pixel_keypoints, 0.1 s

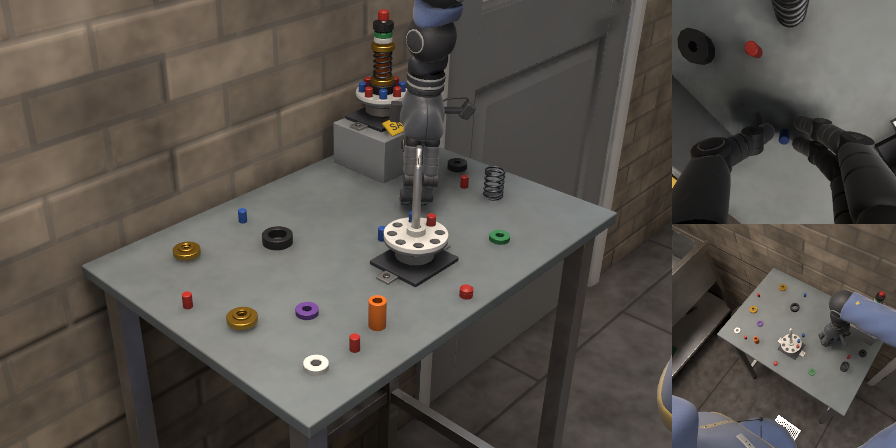R 128 -63 1433, -6 83 55, 6 55 -83, 24, tips 0 -24 177, 15 22 178, -15 22 178. Camera 686, -1 -87 -50

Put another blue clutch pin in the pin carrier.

R583347500573434498577451501t500504500i500500500m500496499
